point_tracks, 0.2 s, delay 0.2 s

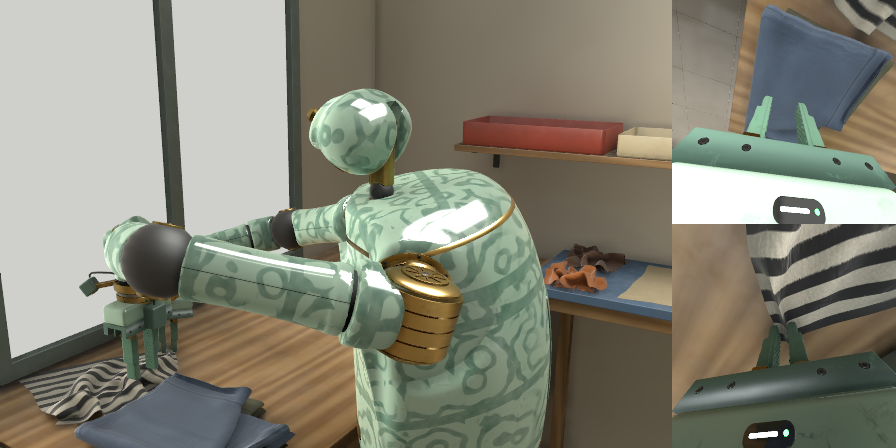R -381 279 1629, 0 97 25, -96 7 -29, 12. L -319 234 1178, 1 97 25, 45 -23 87, 33. Base. Camera 685, -1 -97 -25
0: (165.0, 295.7, 1.600)
1: (175.1, 344.4, 1.634)
2: (160.6, 346.1, 1.625)
10: (136.4, 296.6, 1.148)
11: (152.7, 358.9, 1.201)
12: (130.6, 371.7, 1.155)
base: (0.000, 0.000, 0.000)

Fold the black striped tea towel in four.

0: (164.6, 297.6, 1.601)
1: (173.7, 346.4, 1.634)
2: (161.8, 347.9, 1.627)
10: (135.9, 296.8, 1.149)
11: (152.3, 359.1, 1.201)
12: (130.2, 371.9, 1.155)
